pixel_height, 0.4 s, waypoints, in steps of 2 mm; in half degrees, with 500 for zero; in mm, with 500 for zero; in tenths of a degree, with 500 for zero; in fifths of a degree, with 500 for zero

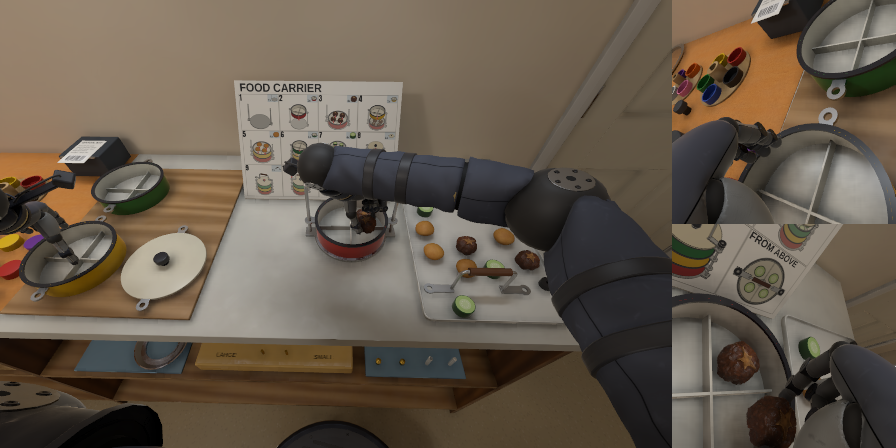R 69 461 424, 21 96 -17, 62 0 78, 25, tips 16 19 124, 16 74 125, 7 45 62, -11 43 56, -22 42 51. L -567 459 363, 0 100 0, 69 0 -72, 96, tips 15 15 121, 21 -109 122, 4 -109 124, -12 -110 120, -28 -107 100. Base. Head 12 48. Camera 1400, 0 74 67, 100 0 0

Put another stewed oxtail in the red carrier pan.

R364232449500500500485t500513498i501486497m500499501r500500500l501499501 L065241471500500500500t500500500i500500500l500500500 B500500500
